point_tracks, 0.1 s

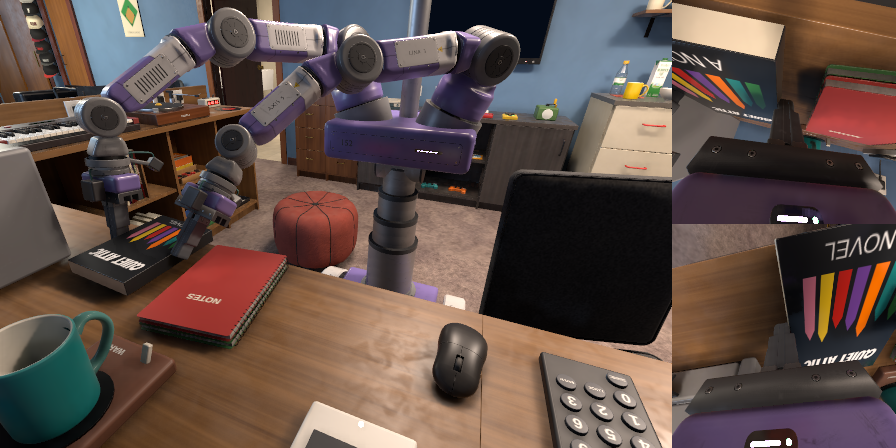R -431 21 662, -5 95 31, 93 16 -34, 0. L -286 50 613, -41 90 -15, 87 34 -36, 0. Camera 364, 2 -89 -45
0: (109.3, 173.5, 0.625)
1: (115.8, 232.4, 0.666)
2: (122.9, 234.1, 0.659)
10: (211.3, 192.9, 0.631)
11: (184.5, 252.1, 0.609)
12: (177.0, 248.2, 0.617)

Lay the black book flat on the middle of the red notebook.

0: (109.1, 164.4, 0.613)
1: (116.9, 225.4, 0.653)
2: (124.2, 226.8, 0.646)
10: (207.1, 180.0, 0.625)
11: (178.1, 238.7, 0.604)
12: (170.6, 234.5, 0.612)
